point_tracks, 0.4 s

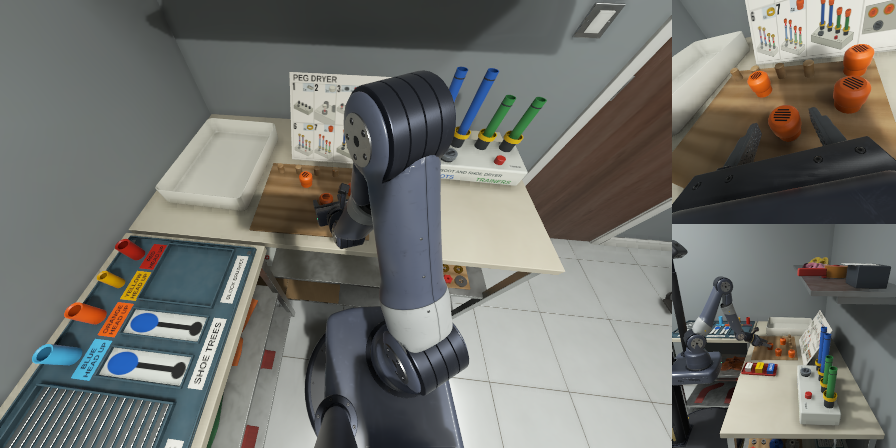R -27 -76 758, -26 -44 86, 96 -25 16, 71. Base. Head 0 56. Camera 643, 0 -56 -83
0: (336.5, 214.7, 0.655)
1: (313.3, 203.1, 0.751)
2: (340.0, 196.7, 0.766)
base: (0.000, 0.000, 0.000)
head: (0.000, 0.978)

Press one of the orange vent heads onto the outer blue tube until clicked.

0: (334.5, 213.8, 0.678)
1: (312.3, 202.7, 0.774)
2: (338.2, 196.5, 0.789)
